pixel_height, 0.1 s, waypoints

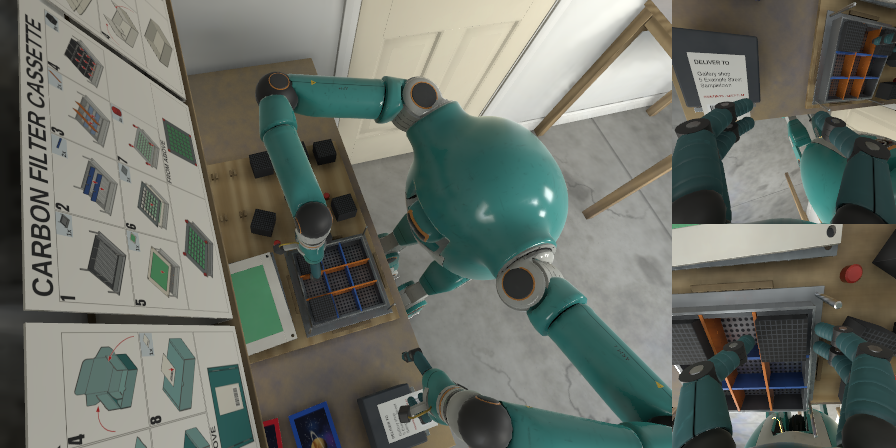R 42 944 323, 2 100 -1, -30 1 95, 66, tips 0 -42 146, 12 41 146, -12 41 147. L 245 818 44, -13 94 30, -28 -33 90, 67, tips 0 43 145, 12 -42 147, -12 -42 147. Base. Camera 1004, 10 91 41, 99 -11 0

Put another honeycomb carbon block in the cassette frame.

R308259060499500501502t500499500i500500500m500502500 L412378185500500499499t500500500i500500500m500500500 B500500500
